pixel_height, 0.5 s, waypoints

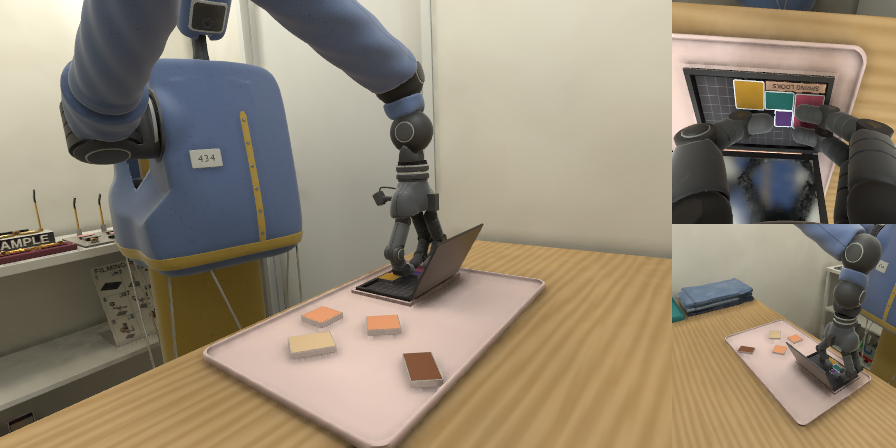R 136 240 738, -1 100 0, 67 1 74, 24, tips 0 -24 158, 15 22 160, -15 22 160. Camera 260, -1 18 98, 100 7 0

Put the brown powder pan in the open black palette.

R391276058501451499530t500485505i500516505m500516506
